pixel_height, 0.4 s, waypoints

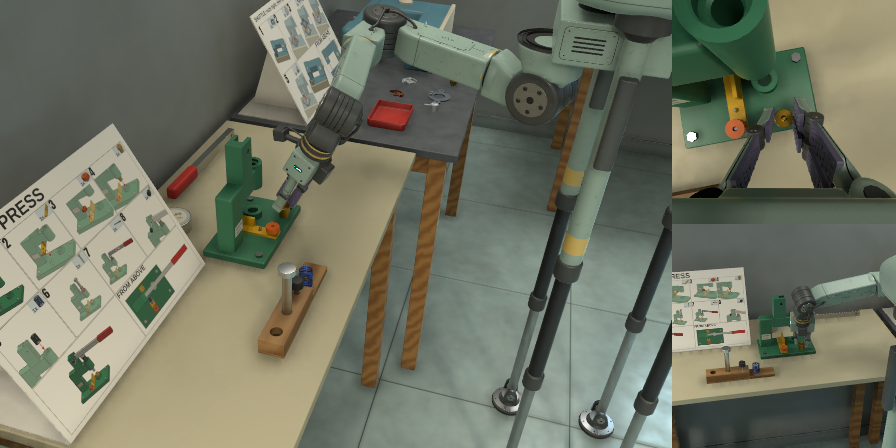R -73 731 1140, -40 89 20, 46 0 89, 23. Base. Camera 788, 2 57 82, 100 -4 0

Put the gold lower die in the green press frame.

R283198058500500500512 B500500500
